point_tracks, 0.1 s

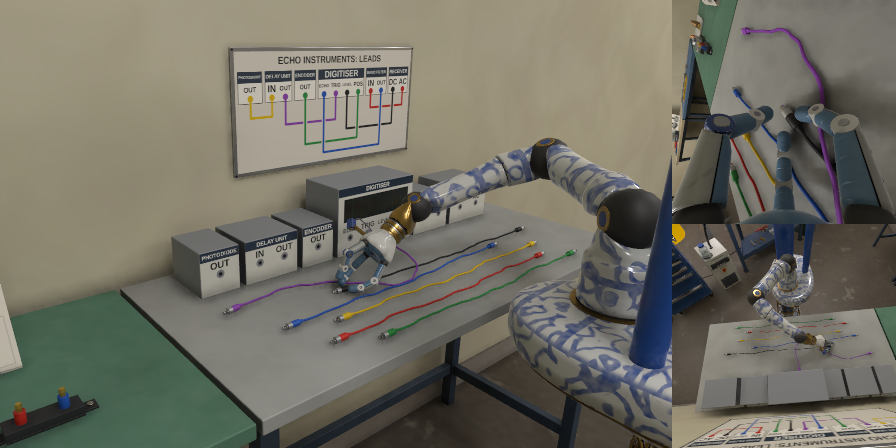R 23 131 1303, -68 69 -25, 46 67 58, 30, tips 0 -23 147, 20 12 147, -20 12 147. Base. Camera 1435, 2 -95 -33
0: (379.5, 243.6, 1.333)
1: (340.0, 273.0, 1.288)
2: (349.7, 286.3, 1.317)
3: (0.000, -0.023, 0.147)
4: (0.020, 0.012, 0.147)
5: (-0.020, 0.012, 0.147)
base: (0.000, 0.000, 0.000)

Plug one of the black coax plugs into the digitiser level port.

0: (379.3, 245.1, 1.332)
1: (339.7, 274.5, 1.288)
2: (349.5, 287.9, 1.317)
5: (-0.021, 0.012, 0.147)
